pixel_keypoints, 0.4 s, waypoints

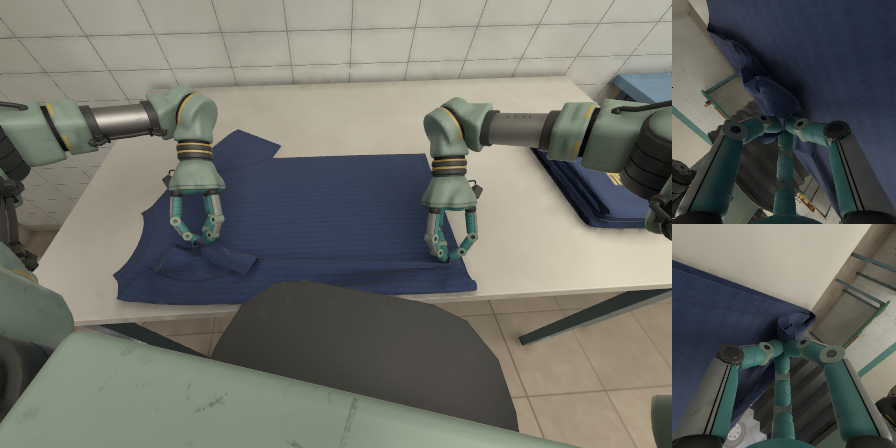R 212 59 515, 4 99 16, 5 16 -99, 2, tips 0 -10 143, 7 3 143, -8 2 143. L -258 29 524, 4 99 11, -4 -11 99, 2, tips 0 9 143, 8 -4 143, -8 -2 143. Base. Head 11 54. Camera 490, 0 -58 -82

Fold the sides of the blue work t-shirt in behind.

R610450502605540509612547494t500515491i479488484m521491485 L365423513374514519367516506t500484490i479512485m521510484 B500500500
